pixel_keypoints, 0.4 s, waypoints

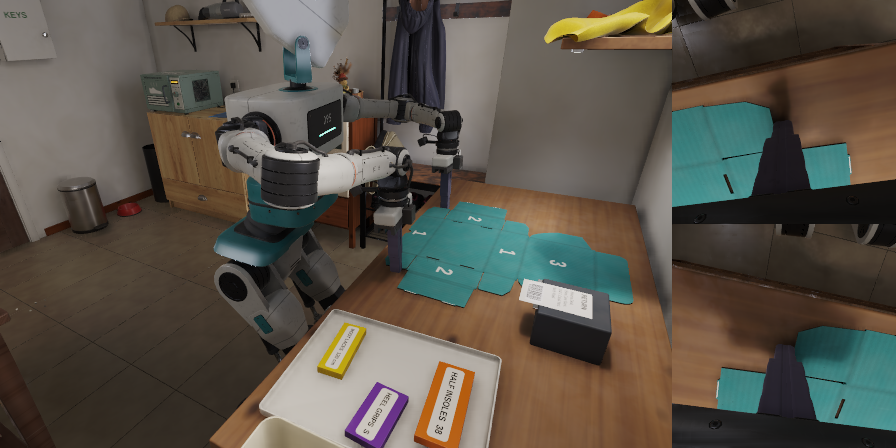R 143 100 937, 10 90 43, 44 -43 79, 0. L 347 -62 1255, 7 92 38, 55 -35 76, 0. Base. Camera 519, -2 -90 -44

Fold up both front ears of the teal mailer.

R544487477559546498562537493 L604404520606461485605460483 B500500500
